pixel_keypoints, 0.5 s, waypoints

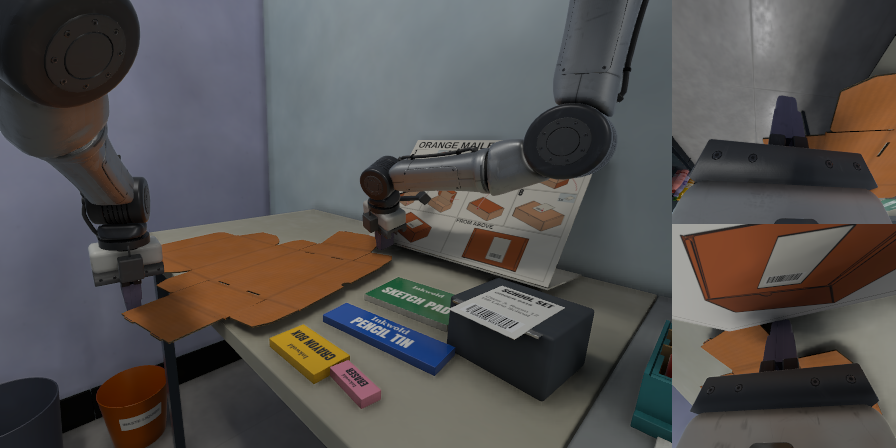R 116 42 817, 11 80 59, 50 47 -73, 0. L -339 129 573, -6 96 28, 79 -13 59, 0. Base. Camera 260, 1 -97 -23

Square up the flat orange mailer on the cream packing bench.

R546463500545523500551529500 L289512500
